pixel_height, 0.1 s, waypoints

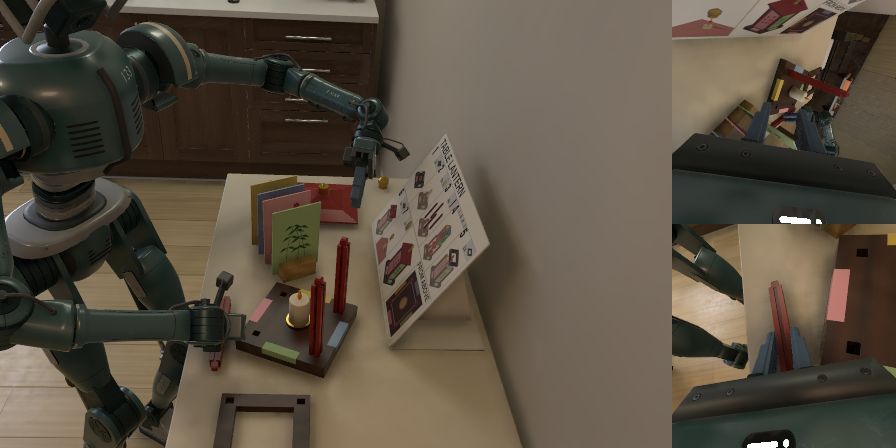R -183 876 882, -2 71 70, 100 1 2, 19. L 81 727 1138, -16 59 -79, -10 -81 -58, 36. Base. Camera 895, 3 57 82, 100 -5 0

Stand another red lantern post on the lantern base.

R221307072492495487481 L355197169500499501500 B500500500
